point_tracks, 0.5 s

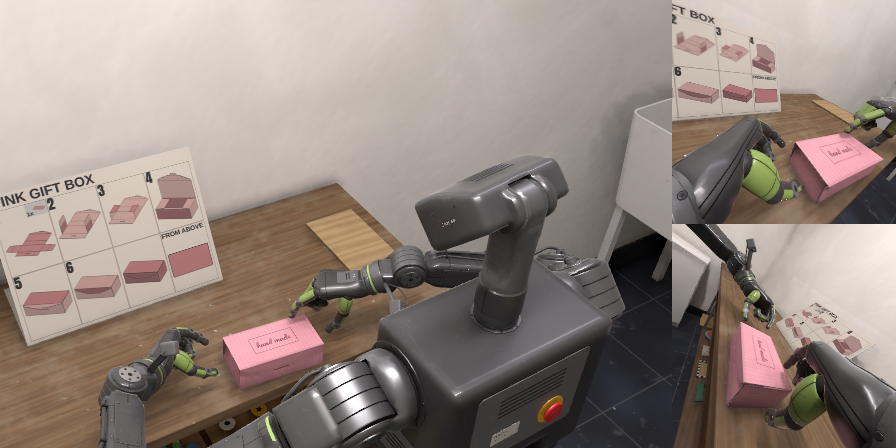R -48 190 1579, -49 72 50, -87 -39 -30, 45, tips 15 6 124, 15 87 126, 6 44 74, -10 40 66, -21 39 60. L -241 247 1492, 67 29 68, 34 70 -63, 35, tips 15 -12 124, 15 -81 125, 6 -44 74, -10 -41 66, -21 -39 60. Base. Camera 1166, 5 -80 -60
0: (340.8, 277.6, 1.519)
1: (325.1, 324.7, 1.589)
2: (296.3, 313.2, 1.569)
3: (0.015, 0.006, 0.124)
4: (0.015, 0.087, 0.126)
5: (0.006, 0.044, 0.074)
6: (-0.010, 0.040, 0.066)
7: (-0.021, 0.039, 0.060)
10: (152.8, 342.8, 1.410)
11: (209.3, 367.1, 1.475)
12: (202.3, 343.4, 1.510)
13: (0.015, -0.012, 0.124)
14: (0.015, -0.081, 0.125)
15: (0.006, -0.044, 0.074)
16: (-0.010, -0.041, 0.066)
17: (-0.021, -0.039, 0.060)
base: (0.000, 0.000, 0.000)

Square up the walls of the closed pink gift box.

0: (325.2, 284.9, 1.506)
1: (316.4, 332.8, 1.577)
2: (285.9, 323.8, 1.561)
3: (0.016, 0.006, 0.125)
4: (0.015, 0.088, 0.126)
5: (0.006, 0.044, 0.075)
6: (-0.010, 0.040, 0.067)
10: (155.0, 351.5, 1.416)
11: (215.6, 369.4, 1.476)
12: (205.1, 349.4, 1.514)
14: (0.015, -0.082, 0.125)
